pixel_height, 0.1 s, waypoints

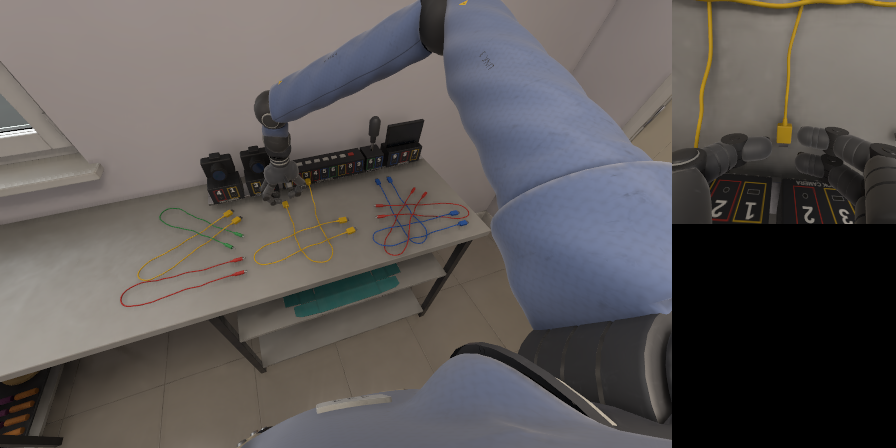R -188 661 699, -8 99 12, -92 -3 -38, 24, tips 0 -24 159, 15 23 160, -15 23 160. Base. Head -19 49. Camera 709, 0 76 65, 100 0 0

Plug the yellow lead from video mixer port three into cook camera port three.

R284197048500500501499t500500500i500501500m500500500 B500500500 E502500
